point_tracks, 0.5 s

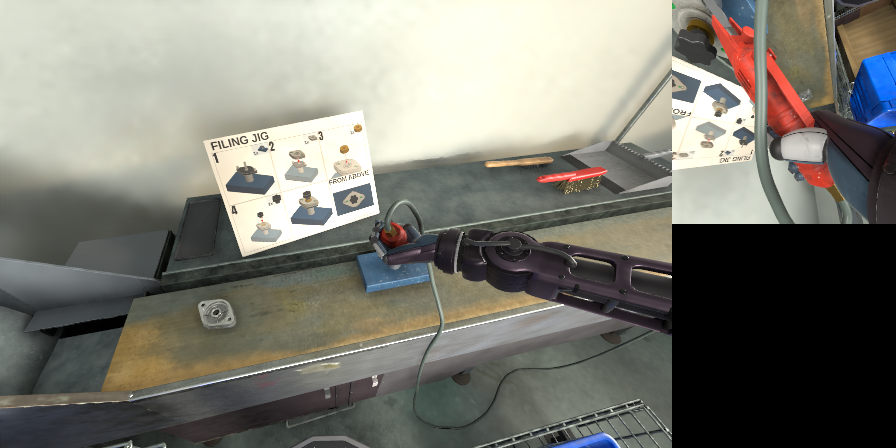R 69 -7 463, -58 -71 40, -61 71 36, 0, tips 46 52 78, 22 44 97, 6 25 76, -6 23 78, -16 30 77. Base. Head 22 45. Camera 572, 0 -71 -71
0: (425.5, 273.6, 0.415)
1: (379.3, 214.9, 0.459)
2: (371.5, 223.2, 0.467)
3: (0.046, 0.052, 0.078)
4: (0.022, 0.044, 0.097)
5: (0.006, 0.025, 0.076)
6: (-0.006, 0.023, 0.078)
7: (-0.016, 0.030, 0.077)
base: (0.000, 0.000, 0.000)
head: (0.376, 0.787)

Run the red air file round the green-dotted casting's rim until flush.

0: (425.2, 271.3, 0.417)
1: (378.6, 212.9, 0.459)
2: (370.9, 221.2, 0.466)
3: (0.039, 0.064, 0.069)
4: (0.018, 0.036, 0.094)
5: (0.005, 0.025, 0.072)
6: (-0.006, 0.022, 0.074)
7: (-0.014, 0.027, 0.072)
head: (0.375, 0.787)
